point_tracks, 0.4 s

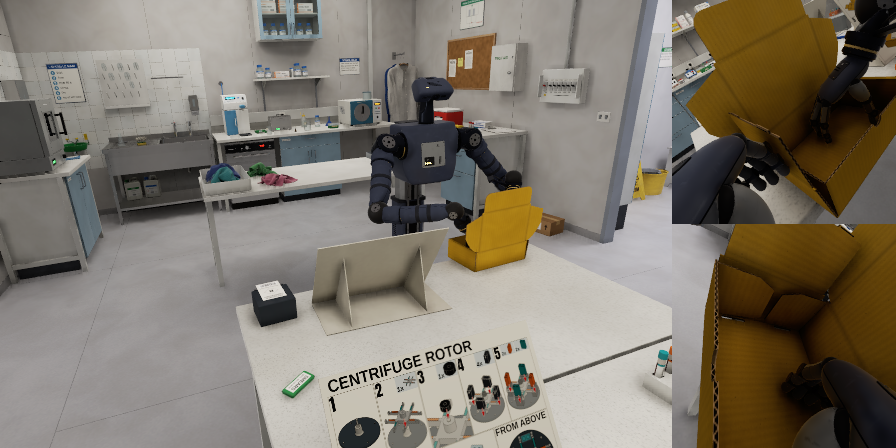R 576 127 1675, 7 92 39, 98 2 -22, 83, tips 15 -2 125, 21 95 125, 4 96 124, -13 97 121, -27 94 107. L 726 -7 1779, -22 97 12, 7 -11 99, 57, tips 15 -11 125, 21 -84 126, 4 -83 125, -12 -83 122, -27 -86 109. Base. Camera 726, -5 -94 -34
0: (480.0, 227.1, 1.628)
1: (464.7, 254.0, 1.686)
2: (491.5, 254.9, 1.664)
3: (0.015, -0.002, 0.125)
4: (0.021, 0.095, 0.125)
5: (0.004, 0.096, 0.124)
6: (-0.013, 0.097, 0.121)
7: (-0.027, 0.094, 0.107)
10: (512.6, 194.0, 1.764)
11: (501.9, 220.4, 1.817)
12: (507.9, 222.3, 1.741)
13: (0.015, -0.011, 0.125)
14: (0.021, -0.084, 0.126)
15: (0.004, -0.083, 0.125)
16: (-0.012, -0.083, 0.122)
17: (-0.027, -0.086, 0.109)
base: (0.000, 0.000, 0.000)

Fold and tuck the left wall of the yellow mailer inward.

0: (479.3, 230.2, 1.632)
1: (463.7, 256.6, 1.691)
2: (490.1, 257.8, 1.670)
3: (0.015, -0.001, 0.125)
5: (0.004, 0.096, 0.125)
7: (-0.027, 0.096, 0.106)
10: (514.8, 195.4, 1.760)
11: (507.1, 223.2, 1.804)
12: (508.4, 222.8, 1.729)
14: (0.021, -0.086, 0.125)
15: (0.004, -0.084, 0.125)
16: (-0.012, -0.084, 0.122)
17: (-0.027, -0.087, 0.109)
